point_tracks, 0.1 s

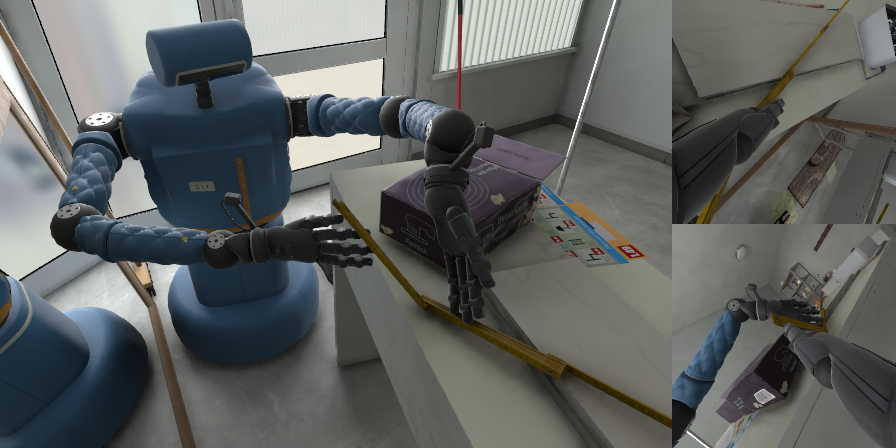R 6 -9 798, 76 -39 52, 64 33 -70, 27, tips 57 103 74, 33 141 99, 6 153 101, -22 144 97. L 123 69 582, -63 66 -41, -61 -74 -27, 27, tips 58 -103 74, 33 -140 100, 6 -152 102, -22 -145 94. Camera 1264, -2 -82 -57
0: (284.9, 245.3, 0.736)
1: (330.2, 214.4, 0.815)
2: (346.6, 222.5, 0.782)
3: (0.057, 0.103, 0.074)
4: (0.033, 0.141, 0.099)
5: (0.006, 0.153, 0.101)
6: (-0.022, 0.144, 0.097)
10: (470.2, 215.6, 0.631)
11: (416.2, 261.4, 0.576)
12: (435.3, 286.0, 0.588)
13: (0.058, -0.103, 0.074)
14: (0.033, -0.140, 0.100)
15: (0.006, -0.152, 0.102)
16: (-0.022, -0.145, 0.094)

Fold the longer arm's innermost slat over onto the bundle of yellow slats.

0: (287.6, 238.9, 0.724)
1: (335.8, 210.2, 0.800)
2: (352.2, 219.0, 0.766)
3: (0.056, 0.104, 0.074)
4: (0.034, 0.144, 0.092)
6: (-0.022, 0.144, 0.098)
10: (471.1, 217.9, 0.634)
11: (417.4, 263.8, 0.578)
12: (436.2, 288.2, 0.591)
13: (0.057, -0.103, 0.074)
14: (0.033, -0.142, 0.097)
15: (0.006, -0.152, 0.103)
16: (-0.021, -0.149, 0.090)
